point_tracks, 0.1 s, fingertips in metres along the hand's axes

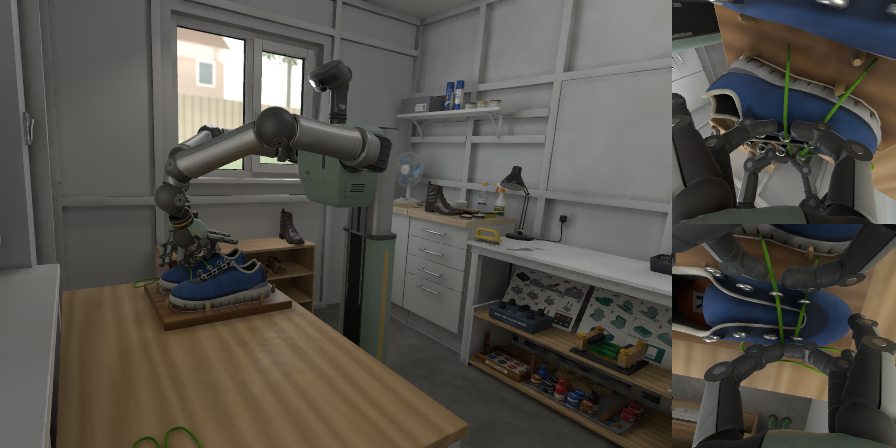R -448 102 1223, 19 98 -5, -67 10 -73, 0, tips 0 -9 130, 23 78 145, 0 5 132, -23 78 145. L -392 108 1181, 16 76 64, -72 53 -45, 13, tips 0 16 129, 23 -103 129, 0 -15 130, -23 -103 129. Base. Camera 1216, 5 -98 -17
0: (181.9, 217.8, 1.229)
1: (191.8, 255.6, 1.230)
2: (185.7, 256.7, 1.216)
3 thumb: (0.000, -0.009, 0.130)
4 index: (0.023, 0.078, 0.145)
5 middle: (0.000, 0.005, 0.132)
6 ring: (-0.023, 0.078, 0.145)
10: (186.6, 229.2, 1.104)
11: (197.6, 262.6, 1.173)
12: (207.4, 256.2, 1.188)
13 thumb: (0.000, 0.016, 0.129)
14 index: (0.023, -0.103, 0.129)
15 middle: (0.000, -0.015, 0.130)
16 ring: (-0.023, -0.103, 0.129)
base: (0.000, 0.000, 0.000)

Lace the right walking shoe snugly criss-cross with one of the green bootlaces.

0: (182.3, 217.6, 1.229)
1: (192.2, 255.4, 1.230)
2: (186.0, 256.4, 1.216)
3 thumb: (0.000, 0.002, 0.123)
5 middle: (0.000, -0.012, 0.121)
6 ring: (-0.023, 0.079, 0.145)
10: (187.3, 230.5, 1.107)
11: (198.5, 263.5, 1.177)
12: (207.7, 257.4, 1.191)
13 thumb: (0.000, 0.015, 0.128)
14 index: (0.023, -0.101, 0.130)
15 middle: (0.000, -0.012, 0.129)
16 ring: (-0.023, -0.101, 0.130)
